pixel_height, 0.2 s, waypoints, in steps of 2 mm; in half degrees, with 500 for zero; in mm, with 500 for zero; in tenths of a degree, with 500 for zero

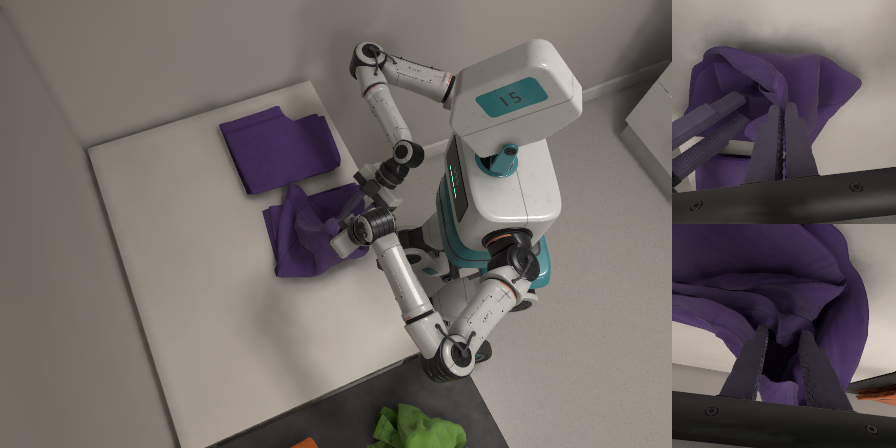R 101 1367 701, -56 71 -42, 60 0 -80, 34. L 79 1296 619, -25 93 28, -74 0 -67, 4. Base. Camera 2243, 5 89 46, 100 -6 0

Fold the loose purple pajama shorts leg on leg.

R348224438497501504500 L336241474500500500498 B500500500
